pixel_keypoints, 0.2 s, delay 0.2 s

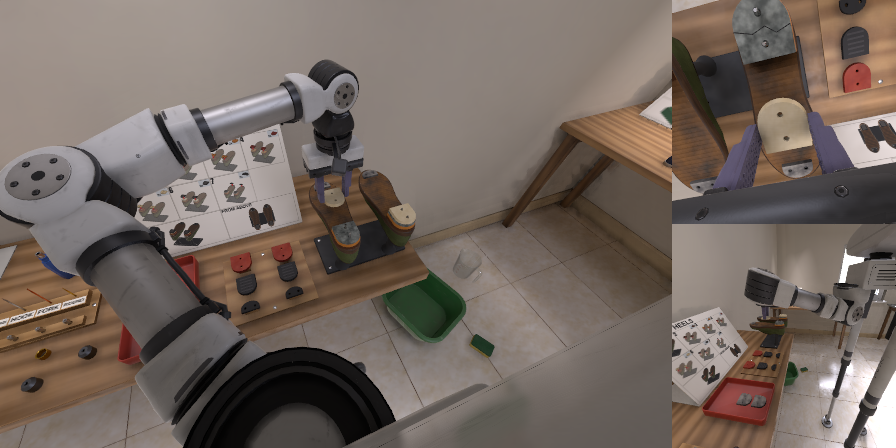R -6 -68 582, 0 65 76, -94 26 -23, 46. Base. Camera 608, 0 -64 -76

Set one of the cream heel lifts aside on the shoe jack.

R494402568506461556483470560 B500500500
